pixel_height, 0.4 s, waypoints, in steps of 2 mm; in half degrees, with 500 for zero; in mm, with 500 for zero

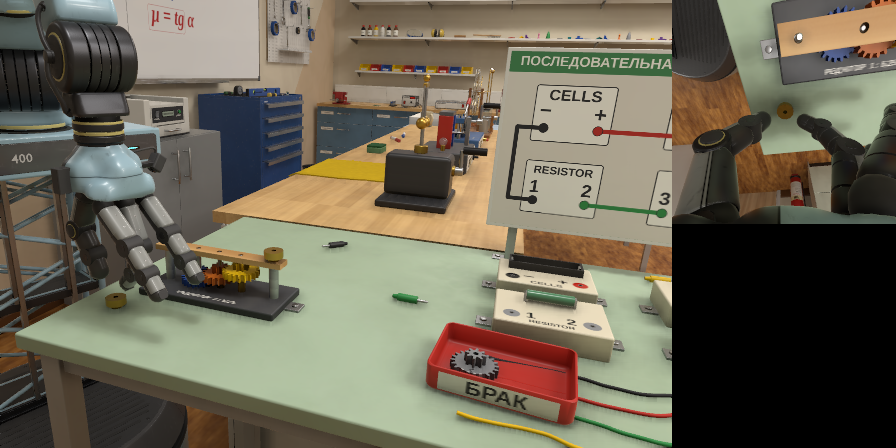R -299 273 641, -1 100 1, 86 1 -50, 35, tips 0 -30 176, 30 125 156, 0 28 178, -30 124 157. Camera 1148, 1 29 96, 100 -3 0

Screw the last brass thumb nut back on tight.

R114290422t500500500i500500500m500500500r500500500
